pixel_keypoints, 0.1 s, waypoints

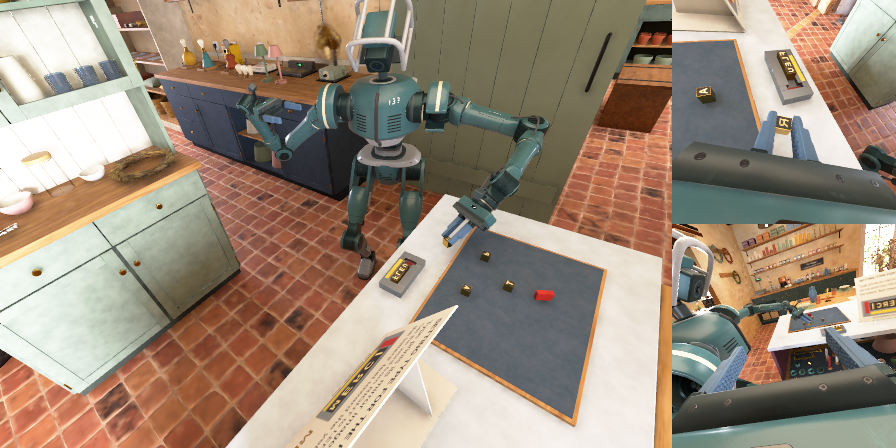R -173 -402 1099, 86 31 -41, -51 62 -60, 110. L 336 39 891, -66 73 20, -38 -55 74, 21. Base. Camera 1516, -11 -76 -64

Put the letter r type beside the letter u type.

R427327500 L611475515584522487593529497 B501500500
